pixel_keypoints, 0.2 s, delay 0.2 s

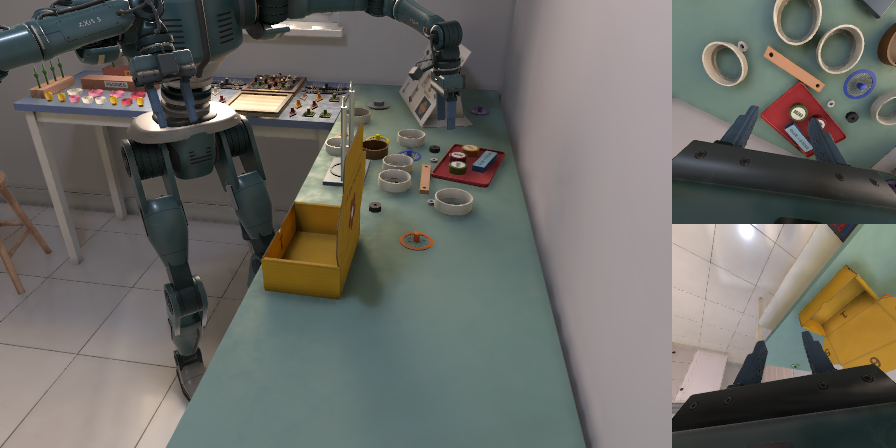R -306 -203 1039, 25 96 15, 82 -29 49, 50. L 281 -267 1379, 9 87 48, -14 -47 87, 70. Base. Camera 1415, 0 -86 -51

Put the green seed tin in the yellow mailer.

R323249500 L626313559611370554634386565 B500500500
